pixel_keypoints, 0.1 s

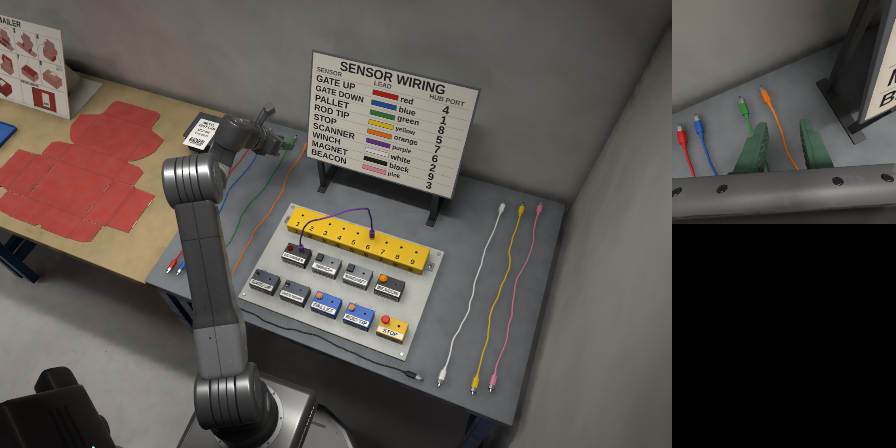R -148 -236 1552, 51 -1 86, 72 56 -42, 33. Base. Camera 2116, -6 -54 -84

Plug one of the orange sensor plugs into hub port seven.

R433371539449366536464376538 B500500500
